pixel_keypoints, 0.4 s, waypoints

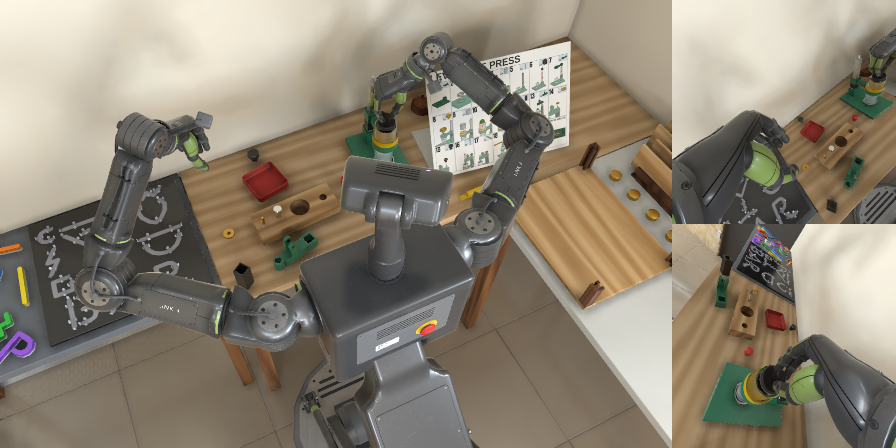R 132 -281 1499, 0 55 83, -100 7 -4, 8, tips 15 35 125, 25 60 126, 5 56 125, -10 43 56, -22 42 51. L -271 -139 1183, 28 50 82, 15 82 -55, 35, tips 16 -21 125, 21 -72 125, 5 -72 125, -13 -72 122, -27 -75 109. Base. Camera 1309, -3 -56 -83

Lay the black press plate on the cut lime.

R553292511553343510545344510t503517494i497488496m500494497r500500500l500500500 L338340500368415499367380501t500500500i500499500m500500500r500500500l500500500 B500500500
